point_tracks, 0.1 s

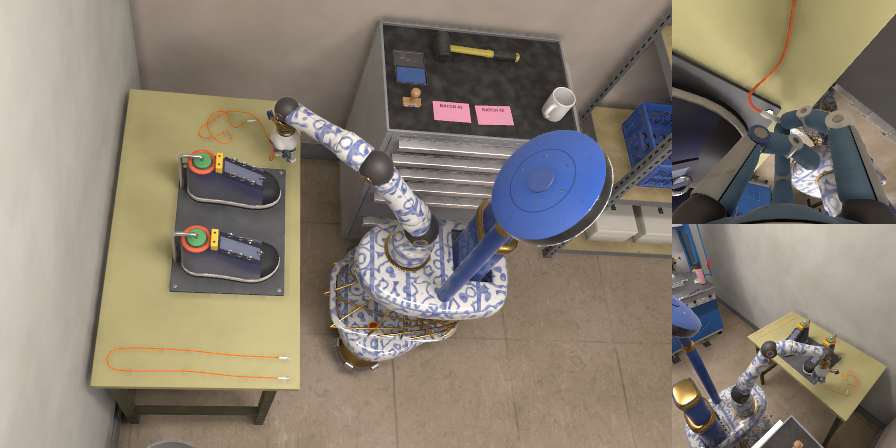R -168 -224 2210, -10 43 90, 99 -2 12, 11, tips 0 28 100, 7 1 134, -6 1 134. Base. Camera 1962, 17 -43 -89
0: (284.5, 133.7, 2.102)
1: (278.3, 154.0, 2.208)
2: (288.0, 154.0, 2.212)
3: (0.000, 0.028, 0.100)
4: (0.007, 0.001, 0.134)
5: (-0.006, 0.001, 0.134)
base: (0.000, 0.000, 0.000)

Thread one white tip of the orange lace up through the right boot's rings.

0: (280.3, 119.7, 2.092)
1: (276.1, 140.9, 2.198)
2: (282.3, 140.3, 2.201)
3: (0.000, 0.028, 0.101)
4: (-0.003, -0.001, 0.128)
5: (0.003, 0.000, 0.128)
